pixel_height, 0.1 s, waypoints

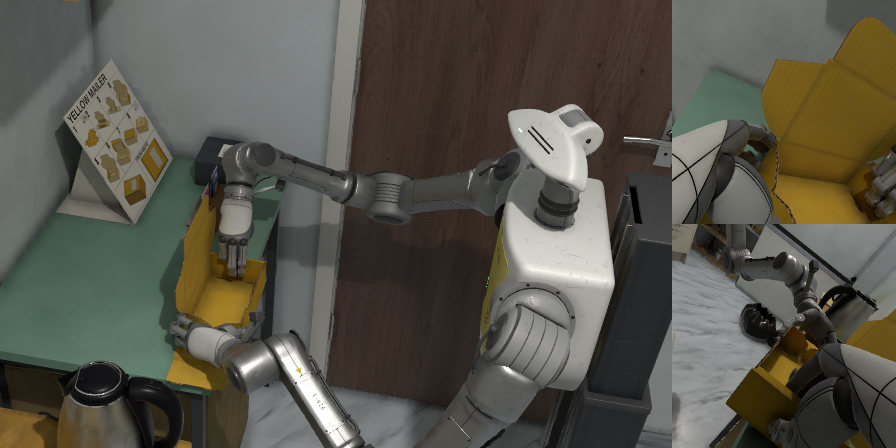R -106 1306 1628, -1 99 -13, -9 -13 -99, 3, tips 18 43 132, 24 63 135, 7 62 134, -11 47 61. L -135 1305 1446, 13 45 89, 99 -3 -13, 104, tips 9 10 131, 27 -123 127, 10 -124 129, -12 -117 128. Base. Camera 1347, 5 58 81, 100 -8 0

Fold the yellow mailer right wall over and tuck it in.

R238268036500501499497t491516493i500488495m499490495r500500500 L215325035500499500499t499477503i498510504m497512503r500501500 B500500500
